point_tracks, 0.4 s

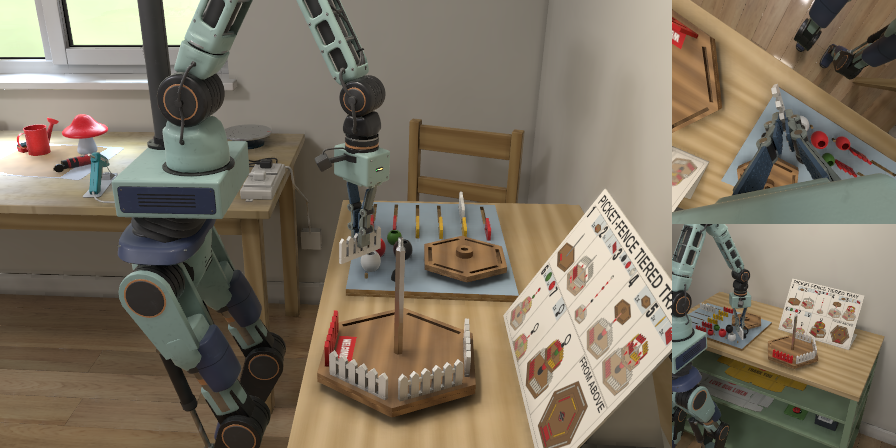R 48 23 1363, 0 91 41, -66 -31 68, 6. Base. Camera 701, -2 -91 -41
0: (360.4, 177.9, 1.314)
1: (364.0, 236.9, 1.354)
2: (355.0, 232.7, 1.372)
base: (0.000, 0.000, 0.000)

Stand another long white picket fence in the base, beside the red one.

0: (360.6, 200.3, 1.226)
1: (361.7, 262.6, 1.266)
2: (356.0, 258.3, 1.282)
base: (0.000, 0.000, -0.001)
